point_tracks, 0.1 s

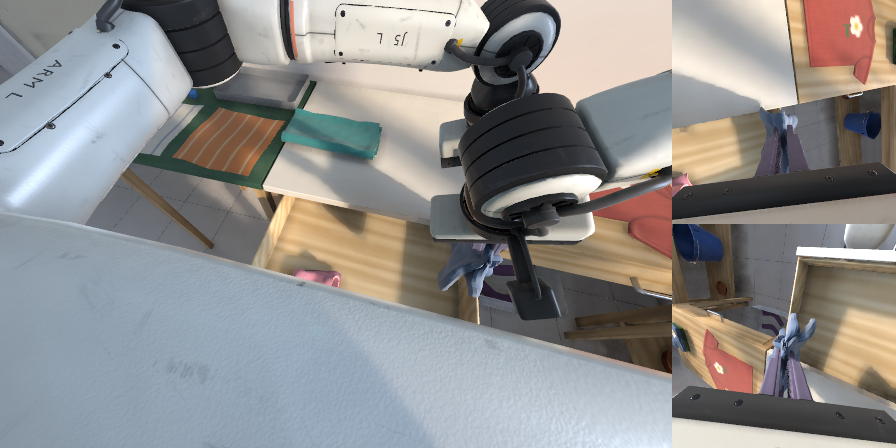R 241 35 360, 47 29 83, -87 2 49, 10. L 271 -45 405, 43 50 75, 87 -2 -49, 11. Base. Head 14 60. Camera 1275, 0 -50 -87
0: (493.9, 223.1, 0.260)
1: (496.8, 245.0, 0.352)
2: (474.3, 244.5, 0.367)
10: (491.2, 148.3, 0.315)
11: (495.2, 197.4, 0.398)
12: (474.9, 198.6, 0.413)
base: (0.000, 0.000, 0.000)
head: (0.251, 1.051)

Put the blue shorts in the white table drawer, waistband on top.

0: (495.0, 231.6, 0.263)
1: (495.9, 251.4, 0.356)
2: (476.8, 250.8, 0.369)
10: (491.9, 155.8, 0.319)
11: (494.2, 203.0, 0.403)
12: (477.6, 203.9, 0.415)
head: (0.249, 1.049)
